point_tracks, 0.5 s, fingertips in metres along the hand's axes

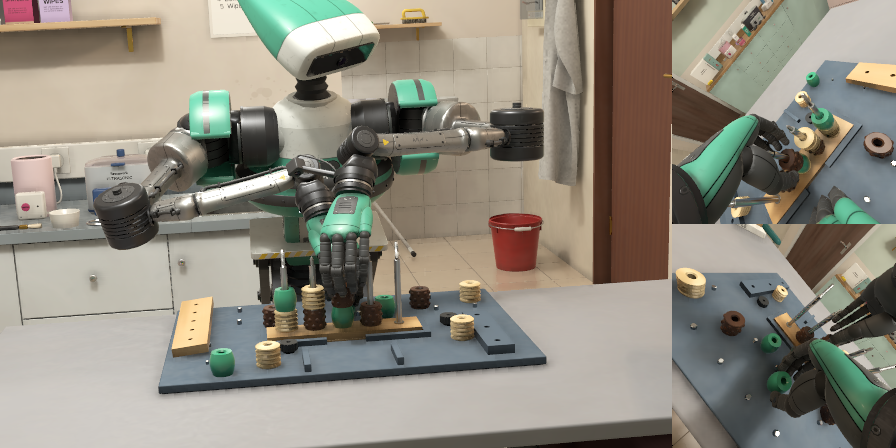R 17 121 1624, 4 98 20, 42 17 -89, 31, tips 15 24 124, 21 70 125, 4 69 125, -12 69 122, -27 71 109. L 6 91 1490, 6 98 21, 25 -22 94, 41, tips 15 -18 125, 21 -75 126, 4 -74 126, -13 -71 122, -28 -73 110. Base. Camera 490, -5 -98 -20
0: (342.3, 224.9, 1.599)
1: (338.3, 290.8, 1.646)
2: (351.4, 298.0, 1.601)
3 thumb: (0.015, 0.024, 0.124)
4 index: (0.021, 0.070, 0.125)
5 middle: (0.004, 0.069, 0.125)
6 ring: (-0.012, 0.069, 0.122)
7 little: (-0.027, 0.071, 0.109)
10: (334.1, 205.8, 1.465)
11: (343.7, 276.3, 1.519)
12: (333.9, 287.2, 1.461)
13 thumb: (0.015, -0.018, 0.125)
14 index: (0.021, -0.075, 0.126)
15 middle: (0.004, -0.074, 0.126)
16 ring: (-0.013, -0.071, 0.122)
17 little: (-0.028, -0.073, 0.110)
base: (0.000, 0.000, 0.000)

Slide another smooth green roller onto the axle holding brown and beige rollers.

0: (336.0, 203.9, 1.569)
1: (334.4, 272.8, 1.609)
2: (343.0, 277.2, 1.579)
3 thumb: (0.016, 0.034, 0.122)
4 index: (0.021, 0.065, 0.124)
5 middle: (0.004, 0.066, 0.124)
6 ring: (-0.012, 0.066, 0.122)
7 little: (-0.027, 0.068, 0.109)
10: (366.5, 157.7, 1.436)
11: (372.5, 230.3, 1.495)
12: (359.2, 240.7, 1.435)
13 thumb: (0.015, -0.016, 0.124)
14 index: (0.021, -0.077, 0.126)
15 middle: (0.004, -0.078, 0.126)
16 ring: (-0.013, -0.077, 0.121)
17 little: (-0.028, -0.080, 0.109)
